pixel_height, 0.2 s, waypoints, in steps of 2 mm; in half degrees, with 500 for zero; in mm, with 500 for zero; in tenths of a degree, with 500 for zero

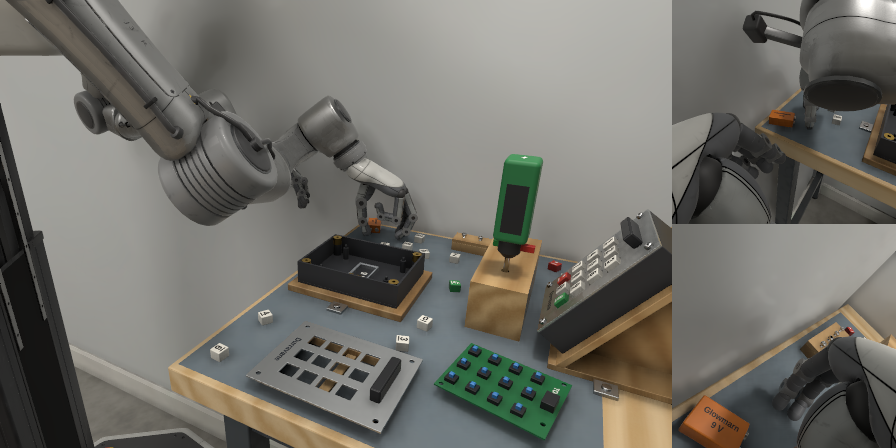R 94 330 815, 0 100 0, 99 0 -16, 46, tips 14 20 134, 26 82 135, 6 82 135, -11 43 72. L -123 286 856, 14 81 -57, -95 -6 -32, 104, tips 9 10 133, 25 -112 135, 6 -113 135, -11 -113 131. Base. Camera 1230, 0 36 93, 100 -1 0

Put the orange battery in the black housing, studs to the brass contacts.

R382221458501500500501t500500500i500500500m500500500r500500500 L273200472500500500500t500500500m500500500 B500500500
